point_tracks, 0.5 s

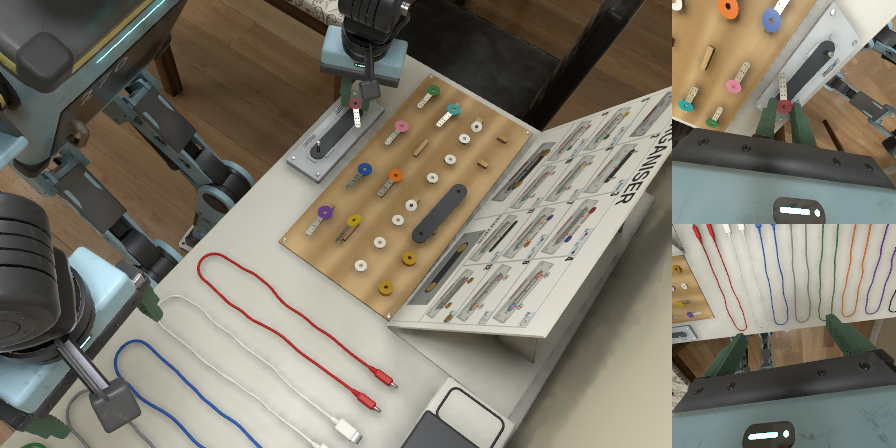R -201 122 541, -2 46 89, -53 75 -39, 110. L 30 -190 949, -8 42 90, -98 -21 2, 20. Base. Camera 813, 2 -46 -89
0: (48.7, 319.8, 0.434)
1: (151.6, 303.8, 0.566)
2: (49.3, 429.7, 0.515)
10: (364.5, 44.2, 0.840)
11: (342.1, 95.4, 0.949)
12: (368.0, 100.9, 0.948)
base: (0.000, 0.000, 0.000)

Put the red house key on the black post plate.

0: (49.2, 320.5, 0.434)
1: (151.8, 304.4, 0.567)
2: (49.7, 430.2, 0.516)
10: (356.0, 37.2, 0.845)
11: (344.6, 87.4, 0.958)
12: (358.4, 101.3, 0.946)
